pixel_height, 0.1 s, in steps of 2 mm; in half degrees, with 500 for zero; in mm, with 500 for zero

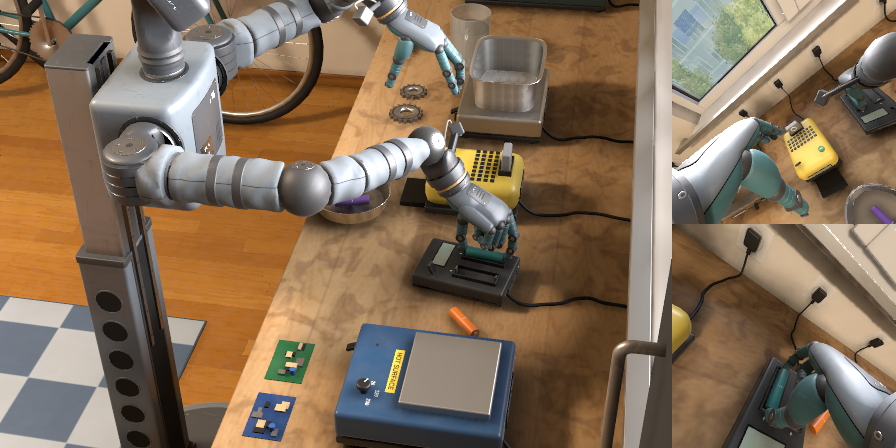R 201 1184 1485, 0 100 1, 92 0 -39, 43, tips 15 6 125, 15 84 125, 6 45 63, -10 42 56, -22 41 51. L 108 998 1721, 0 100 0, -97 0 23, 96, tips 15 12 123, 21 -106 124, 4 -106 125, -13 -107 122, -28 -104 102. Camera 2102, -3 60 80, 100 5 0

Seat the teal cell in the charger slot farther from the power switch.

R486244463500500500495t500504500i500494500m500499511r500498510l501498508 L422083552
